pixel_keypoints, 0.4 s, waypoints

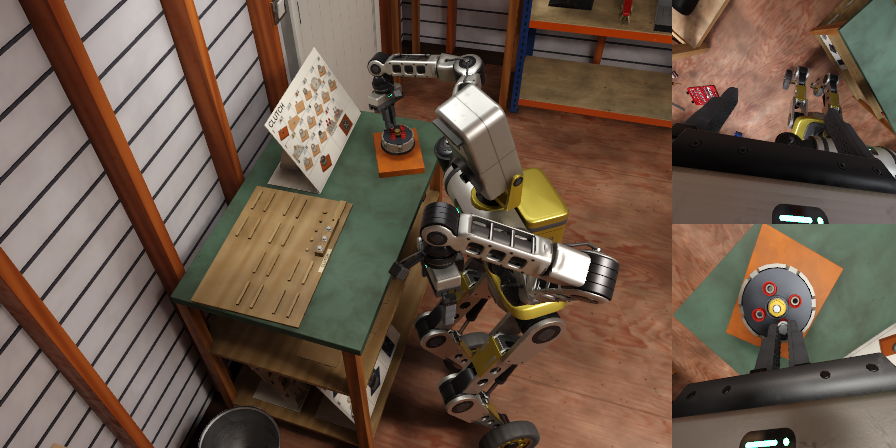R 179 -331 2137, 21 78 59, -74 52 -42, 11. L 198 137 1272, 10 66 75, -24 -71 66, 110. Base. Camera 1527, -10 -66 -75

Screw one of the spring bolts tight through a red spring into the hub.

R547298499558343501548353498 L601546500 B500500500
